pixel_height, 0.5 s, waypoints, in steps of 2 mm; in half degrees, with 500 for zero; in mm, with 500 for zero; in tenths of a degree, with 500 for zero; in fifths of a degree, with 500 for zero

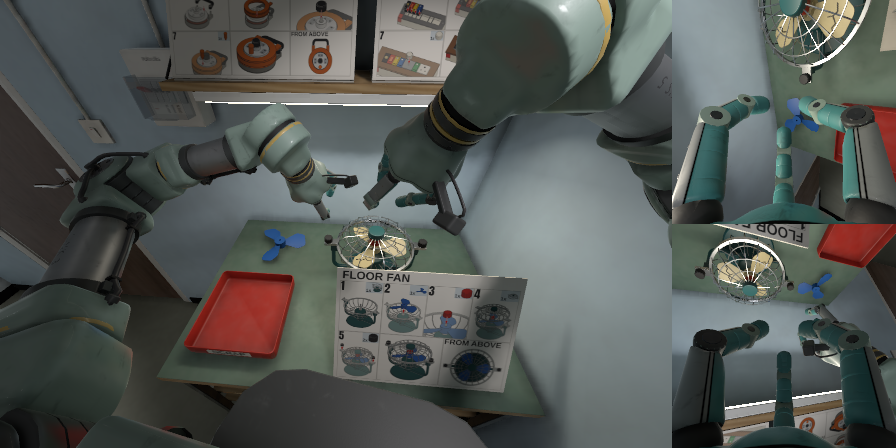R 82 202 307, -21 84 49, -90 -36 24, 37, tips 0 -27 146, 23 13 146, -23 13 146. L -35 316 447, 21 83 52, 33 44 -83, 36, tips 0 27 147, 23 -13 147, -23 -13 147. Base. Head 13 41. Camera 1541, 0 66 75, 100 0 0

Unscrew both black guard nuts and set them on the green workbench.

R384193670500500500501t500501501i501500500m499500500 L319200613499500499500t500501500i500500500m500500500 B507498484 E500500
